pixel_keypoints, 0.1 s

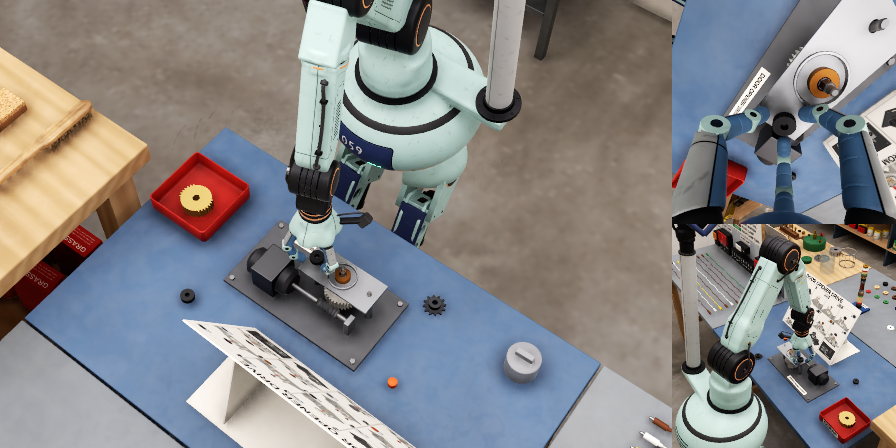R -36 60 1876, 0 56 83, -46 74 -49, 39, tips 0 -27 147, 24 13 146, -24 14 146. Base. Camera 1711, 0 -55 -84

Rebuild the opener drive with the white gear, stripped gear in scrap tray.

R479494500479524502481567498t500500500i500500500m500500500 B500500500
